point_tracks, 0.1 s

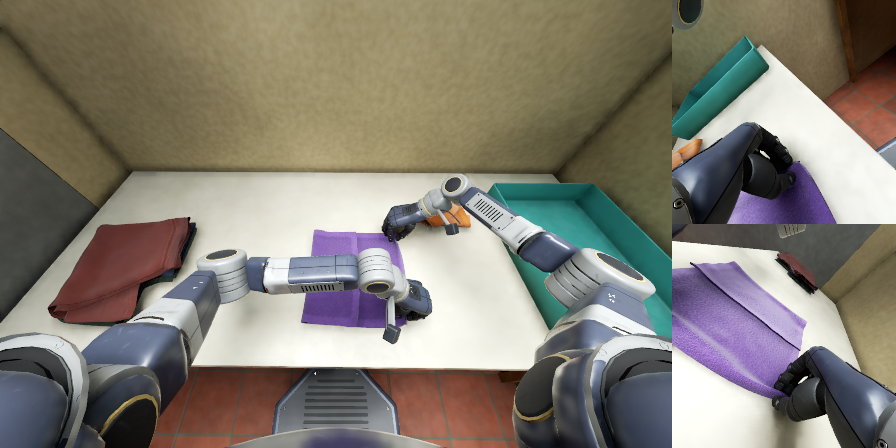R 186 43 732, -8 62 78, -100 -8 -4, 6, tips 15 34 125, 21 54 126, 4 55 125, -13 53 122, -28 56 109. L 179 234 584, -4 62 78, -100 -4 -2, 9, tips 15 -34 125, 21 -58 125, 4 -58 126, -13 -55 122, -28 -55 110. Base. Head 0 52. Camera 619, 0 -62 -79
0: (404.5, 212.1, 0.638)
1: (396.6, 236.7, 0.733)
2: (388.7, 236.1, 0.732)
3: (0.015, 0.034, 0.125)
4: (0.021, 0.054, 0.126)
5: (0.004, 0.055, 0.125)
6: (-0.013, 0.053, 0.122)
7: (-0.028, 0.056, 0.109)
10: (420.2, 297.0, 0.490)
11: (398.9, 313.8, 0.583)
12: (410.3, 314.3, 0.584)
13: (0.015, -0.034, 0.125)
14: (0.021, -0.058, 0.125)
15: (0.004, -0.058, 0.126)
16: (-0.013, -0.055, 0.122)
17: (-0.028, -0.055, 0.110)
base: (0.000, 0.000, 0.000)
head: (0.001, 0.902)

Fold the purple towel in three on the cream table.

0: (403.8, 212.9, 0.642)
1: (395.2, 237.4, 0.736)
2: (389.1, 236.9, 0.735)
3: (0.015, 0.039, 0.124)
4: (0.021, 0.047, 0.125)
5: (0.004, 0.049, 0.125)
6: (-0.013, 0.047, 0.122)
7: (-0.028, 0.051, 0.109)
10: (419.7, 297.3, 0.492)
11: (400.3, 314.2, 0.585)
12: (408.0, 314.5, 0.586)
13: (0.015, -0.039, 0.125)
14: (0.021, -0.053, 0.125)
15: (0.004, -0.052, 0.125)
16: (-0.013, -0.050, 0.122)
17: (-0.028, -0.049, 0.109)
